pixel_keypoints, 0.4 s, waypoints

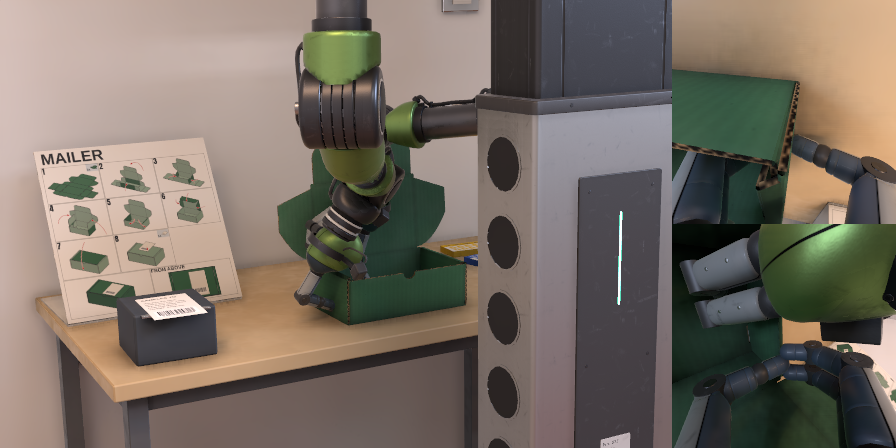R -25 64 1763, -59 80 -4, -67 -52 -53, 0, tips 0 -4 128, 12 5 130, -12 5 130. L 3 141 1737, 4 87 48, -91 24 -35, 2, tips 0 13 122, 12 -7 127, -12 -6 127. Base. Camera 492, -3 -98 -20

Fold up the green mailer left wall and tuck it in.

R528481502489573502480564502t500511493i500492495m500492495 L499545499497644499506640498t500491496i500510495m500512494 B500500500
